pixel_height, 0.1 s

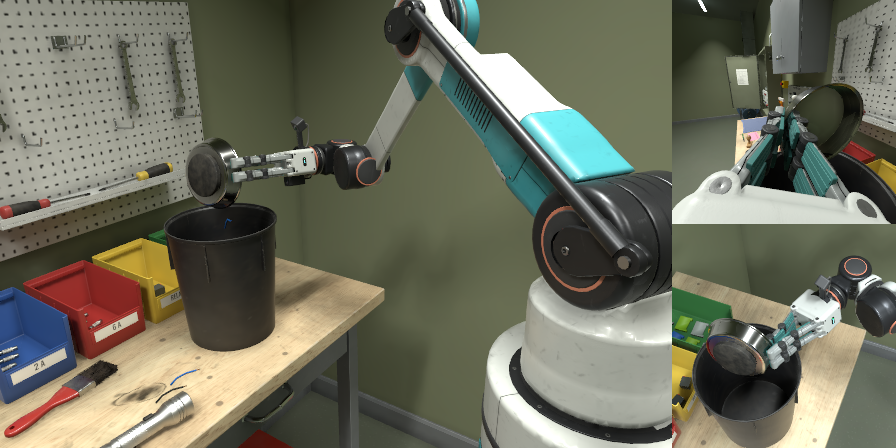R -203 267 1024, -82 -5 -56, -56 25 79, 7. Camera 658, -1 35 93, 100 3 0

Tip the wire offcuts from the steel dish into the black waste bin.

R239169391485500512493
